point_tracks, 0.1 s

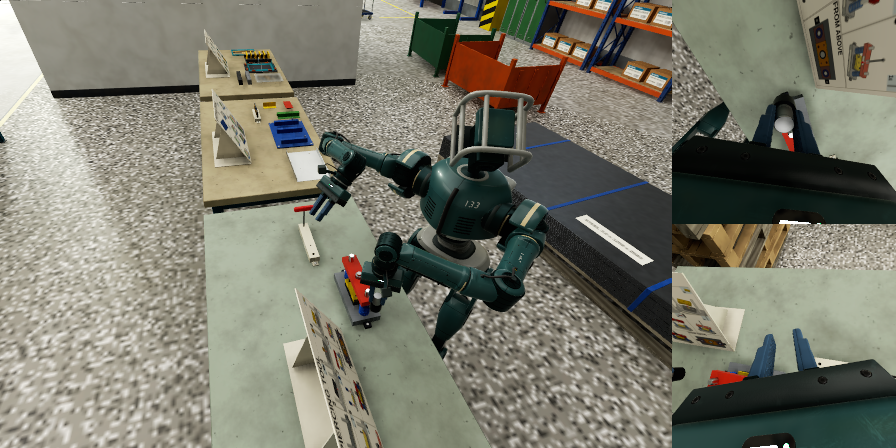R -64 -31 1151, -58 80 16, -59 -55 59, 26. L 120 218 1026, -6 76 64, -96 -21 16, 24. Base. Camera 1024, 6 -76 -65
0: (337.0, 183.6, 1.131)
1: (319.4, 217.4, 1.137)
2: (311.6, 209.9, 1.164)
10: (382.4, 269.9, 0.949)
11: (368.8, 295.9, 1.030)
12: (383.8, 299.7, 1.023)
base: (0.000, 0.000, 0.000)

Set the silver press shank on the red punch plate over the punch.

0: (337.2, 183.9, 1.133)
1: (319.7, 217.6, 1.138)
2: (311.9, 210.1, 1.165)
10: (376.2, 255.6, 0.990)
11: (367.4, 283.0, 1.068)
12: (374.0, 283.9, 1.067)
